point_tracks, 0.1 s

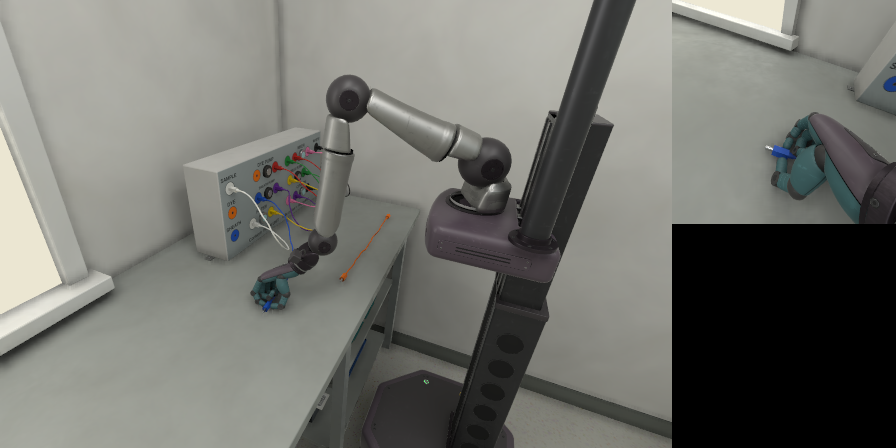R -182 226 910, -18 98 4, -95 -18 27, 6, tips 18 30 106, 18 59 107, 7 43 74, -10 40 66, -21 39 59. Base. Camera 1455, 4 -89 -45
0: (274.1, 263.9, 0.905)
1: (270.7, 309.3, 0.906)
2: (262.0, 306.8, 0.913)
3: (0.018, 0.030, 0.106)
4: (0.018, 0.059, 0.107)
5: (0.007, 0.043, 0.074)
6: (-0.010, 0.040, 0.066)
7: (-0.021, 0.039, 0.059)
base: (0.000, 0.000, 0.000)

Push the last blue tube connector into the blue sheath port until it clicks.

0: (274.6, 265.1, 0.906)
1: (270.4, 310.2, 0.908)
2: (263.7, 308.3, 0.913)
3: (0.021, 0.057, 0.091)
4: (0.023, 0.037, 0.091)
5: (0.007, 0.043, 0.071)
6: (-0.010, 0.040, 0.063)
7: (-0.021, 0.039, 0.057)
